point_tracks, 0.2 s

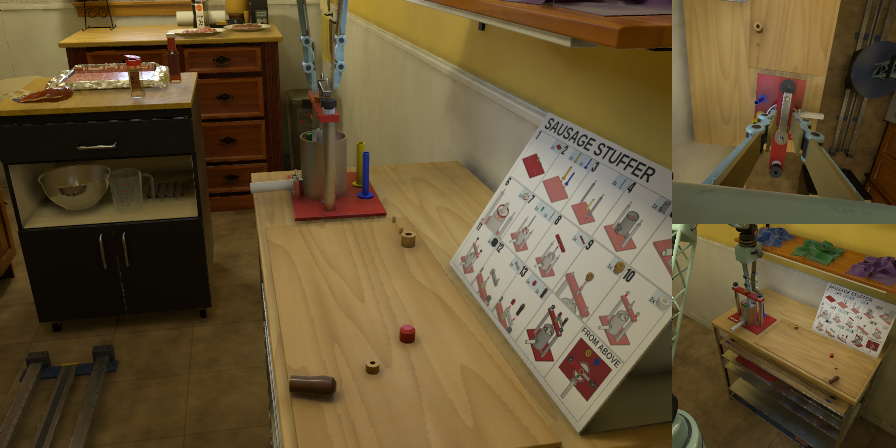R -24 -294 1228, 1 91 41, -99 7 -12, 28. Base. Camera 1378, -1 -91 -41
0: (321.7, 12.9, 1.180)
1: (334.9, 75.6, 1.231)
2: (310.9, 76.5, 1.225)
base: (0.000, 0.000, 0.000)

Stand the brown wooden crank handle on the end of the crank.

0: (321.7, 11.4, 1.178)
1: (334.9, 74.3, 1.230)
2: (310.9, 75.2, 1.224)
